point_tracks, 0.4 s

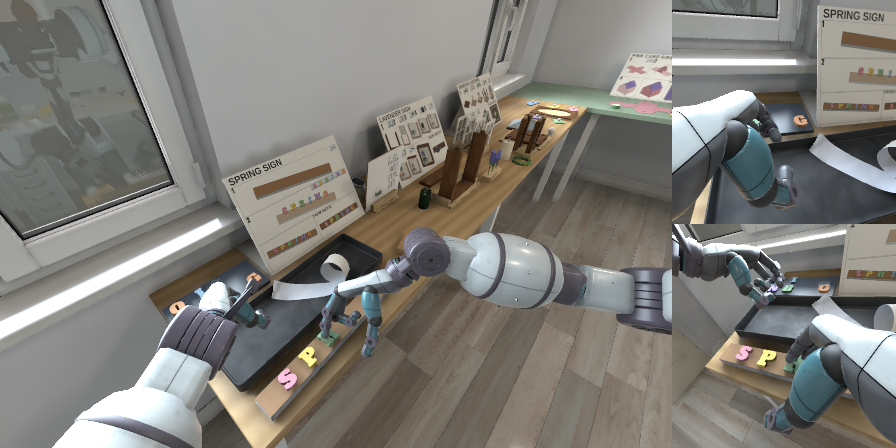R 21 245 638, -25 97 -7, -83 -17 54, 55, tips 21 6 153, 21 109 155, 8 55 93. L -186 191 672, 39 38 84, 77 36 -52, 24, tips 24 -28 133, 25 -89 135, 9 -54 93. Base. Camera 633, -3 -80 -60
0: (358.5, 282.6, 0.646)
1: (360.1, 344.7, 0.618)
2: (330.4, 331.3, 0.658)
3: (0.021, 0.006, 0.153)
4: (0.021, 0.109, 0.155)
5: (0.008, 0.055, 0.093)
10: (213.4, 299.0, 0.571)
11: (258.5, 313.2, 0.661)
12: (246.2, 303.2, 0.683)
13: (0.024, -0.028, 0.133)
14: (0.025, -0.089, 0.135)
15: (0.009, -0.054, 0.093)
base: (0.000, 0.000, 0.000)

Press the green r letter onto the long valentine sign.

0: (358.7, 284.8, 0.650)
1: (360.3, 346.6, 0.622)
2: (330.8, 333.1, 0.663)
5: (0.009, 0.055, 0.094)
10: (180.6, 287.9, 0.610)
11: (227.8, 303.1, 0.698)
12: (217.2, 294.1, 0.721)
13: (0.024, -0.027, 0.134)
14: (0.025, -0.090, 0.135)
